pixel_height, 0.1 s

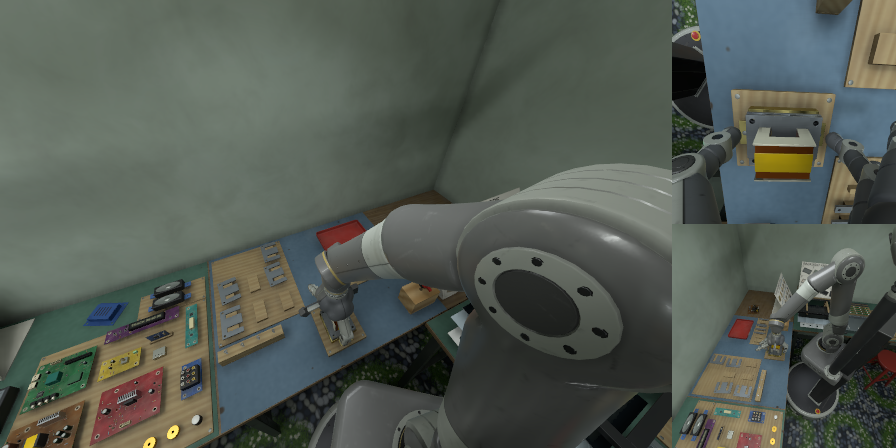R -4 684 308, -3 100 2, -43 -3 90, 109, tips 0 -67 176, 30 125 156, 0 65 178, -30 118 163. Base. Camera 734, 0 68 73, 100 0 0

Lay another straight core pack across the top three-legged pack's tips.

R334312082500500500495t500503500i500499501m500495500r500506495 B500500500
